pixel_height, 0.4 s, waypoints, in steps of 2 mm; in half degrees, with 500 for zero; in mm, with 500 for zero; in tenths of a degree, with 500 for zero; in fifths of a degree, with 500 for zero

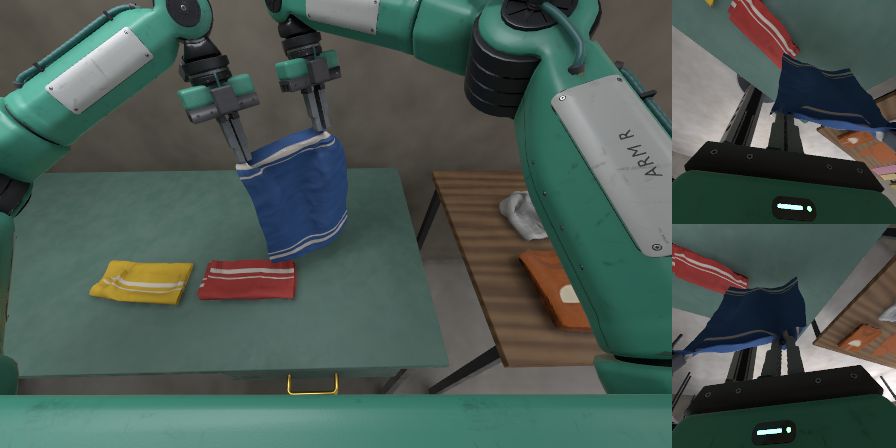R -31 295 518, 20 94 -28, 81 0 59, 9. L -171 298 415, 20 94 -27, 81 0 58, 2. Base. Head 0 50. Camera 1505, 0 77 64, 100 0 0

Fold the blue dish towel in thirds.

R319123605500500500496 L240153603500500500498 B500500500 E500500
